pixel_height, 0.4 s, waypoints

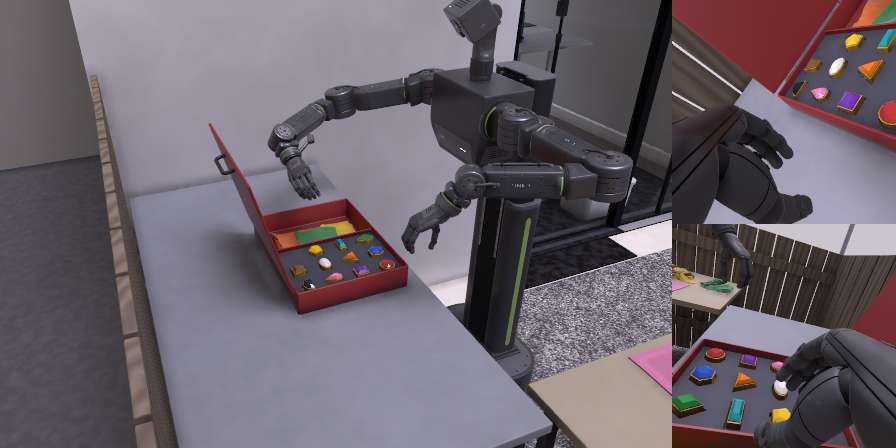R -72 760 1484, 50 84 -21, 6 -28 -96, 40, tips 12 13 105, 17 66 105, 3 65 105, -10 66 102, -23 68 92. L 192 748 1169, -1 100 0, 100 1 1, 35, tips 12 -16 105, 18 -63 105, 3 -63 105, -11 -64 102, -23 -65 92. Base. Camera 951, -1 51 86, 100 2 0

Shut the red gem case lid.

R308184201498512490502t500500500i500500500m500502500r500500500l500499500 L420244203500500500501t500500500m500500500l500499500 B500500500
